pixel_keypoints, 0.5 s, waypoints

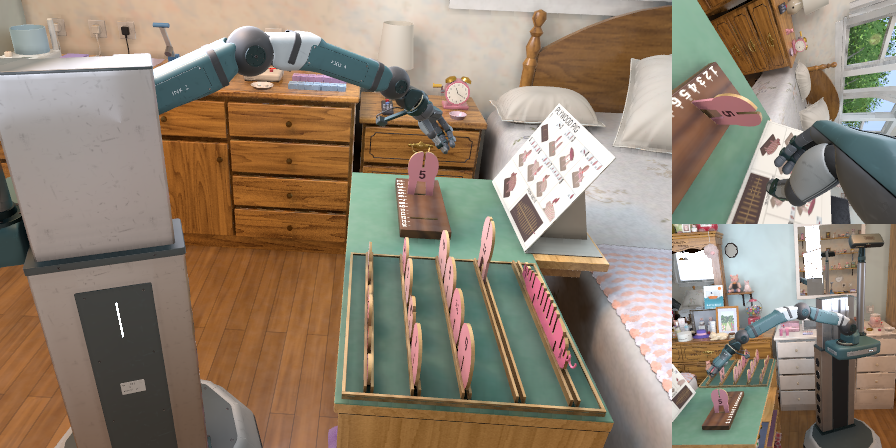R 285 -201 1408, 52 84 14, 45 -42 79, 18, tips 15 30 124, 21 63 125, 4 64 125. Base. Camera 706, 3 -87 -49

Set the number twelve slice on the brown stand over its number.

R585323499606388497611380502t500500500i500500500m500500500 B652480348
